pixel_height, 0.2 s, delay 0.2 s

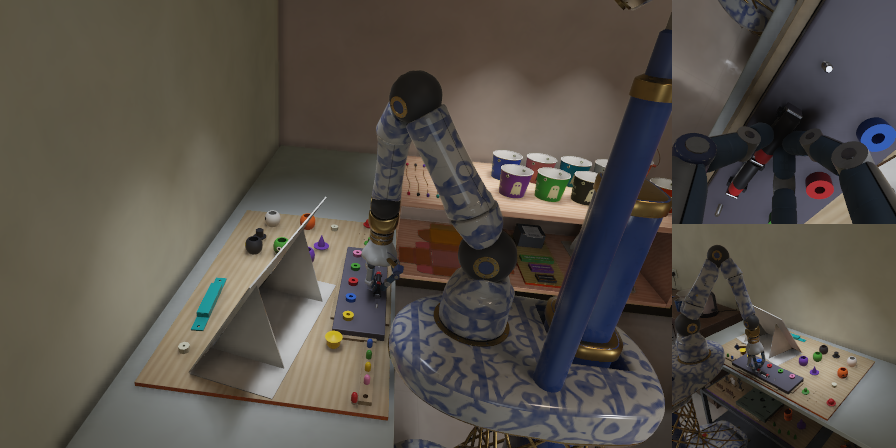R 148 730 1029, 1 100 5, -100 0 7, 6, tips 0 -18 146, 5 5 145, -7 4 145. Base. Camera 787, 3 47 88, 100 -6 0

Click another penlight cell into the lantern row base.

R374288045500500500494t500504499i495495497m504497498 B500500500
